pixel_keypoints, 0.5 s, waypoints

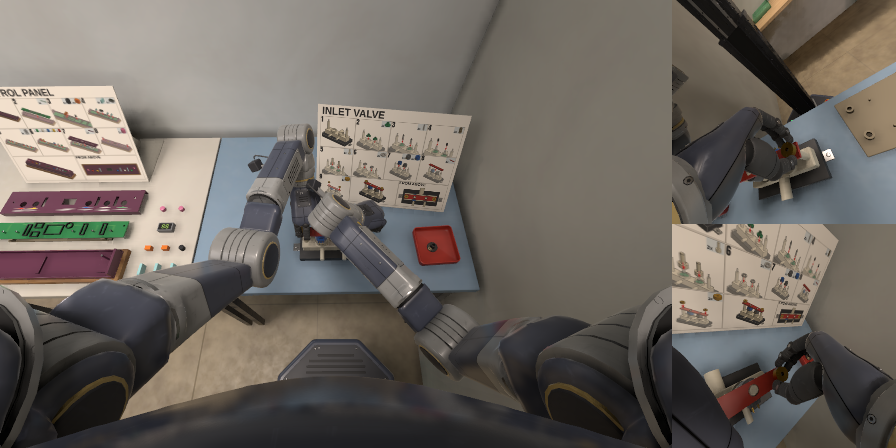R 69 8 773, -1 46 89, 79 -54 29, 19, tips 14 29 124, 25 62 126, 6 63 125, -10 42 56, -22 42 51. L -86 10 771, 1 47 88, -14 -87 47, 19, tips 17 -29 124, 25 -62 126, 7 -63 125, -10 -43 56, -22 -42 51. Base. Head 0 62. Camera 818, 0 -47 -88

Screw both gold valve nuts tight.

R529468501525517491524491508t501494500i500509500m500506500r500498506l500499504 L462469500460499497476511505t499505500i499492500m499493500r500501505l500502505 B500500500 E499500
